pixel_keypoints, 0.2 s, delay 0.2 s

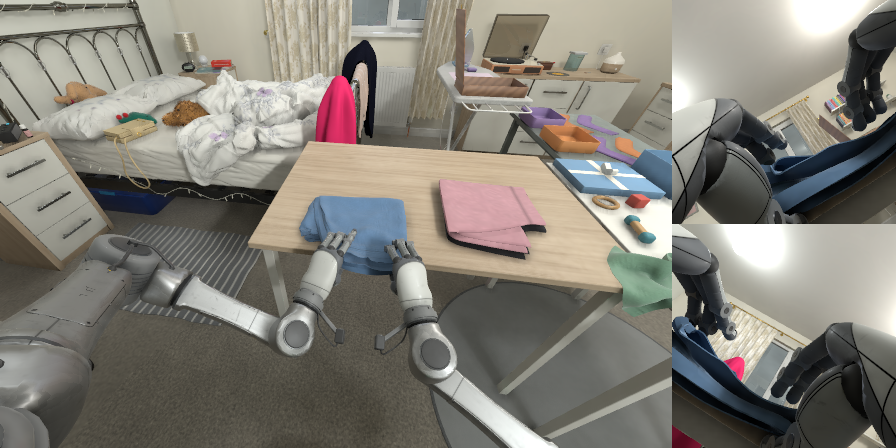R 134 85 642, -9 -27 96, -4 -96 -27, 37, tips 14 22 134, 25 73 135, 6 77 135, -11 77 131. L 24 73 656, 38 -22 90, -17 94 30, 57, tips 13 -19 134, 25 -108 136, 6 -77 135, -11 -78 131. Base. Camera 1254, 0 -76 -65

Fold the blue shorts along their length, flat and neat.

R571581487553561488554536495t501505501i500492500m500492500r499492500 L489565486506559487511521493t500496500i500495498m500508500r500508500
